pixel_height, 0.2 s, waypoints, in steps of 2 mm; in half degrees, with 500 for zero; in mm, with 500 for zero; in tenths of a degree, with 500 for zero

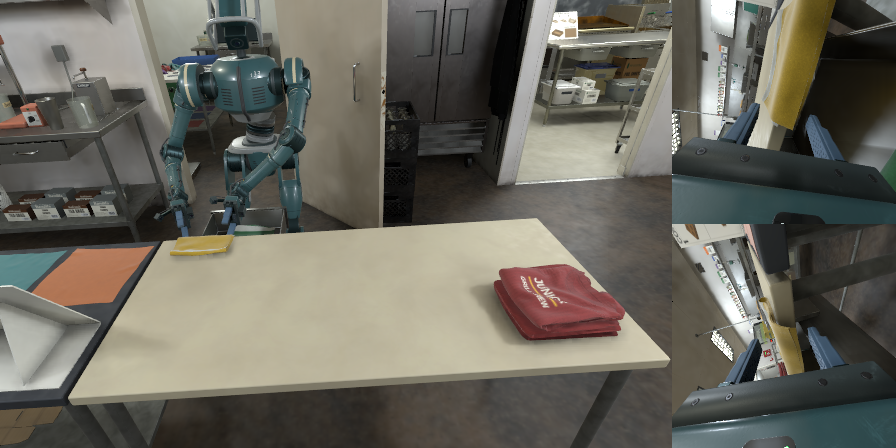R -586 721 1136, 36 21 -91, -7 98 20, 66. L -428 722 1145, -4 21 -98, -6 97 22, 66. Base. Camera 1524, -3 53 85, 100 5 0

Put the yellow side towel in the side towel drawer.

R182234400500500501500 L225231400498500500500 B500500500
